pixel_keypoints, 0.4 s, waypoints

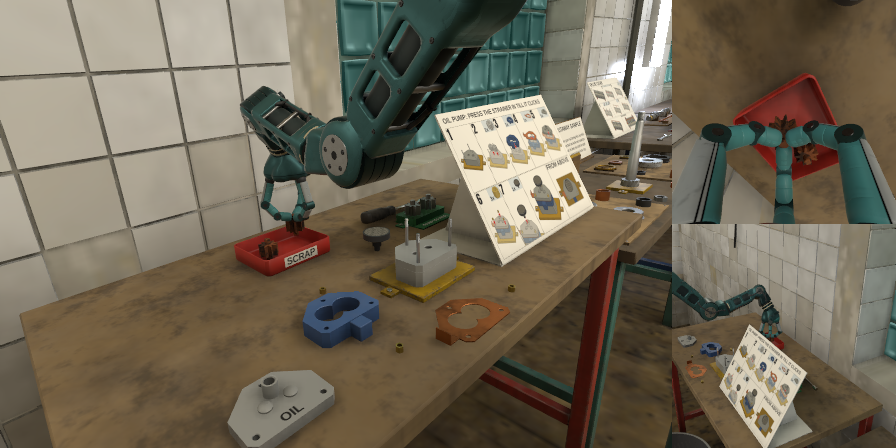R -87 -8 861, 8 94 33, -32 34 -88, 7, tips 0 -12 136, 10 6 136, -11 6 136. Base. Camera 346, -8 -94 -34

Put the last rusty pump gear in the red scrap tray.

R453428512462508508458513515t500507495i490494493m510493492 B500500500
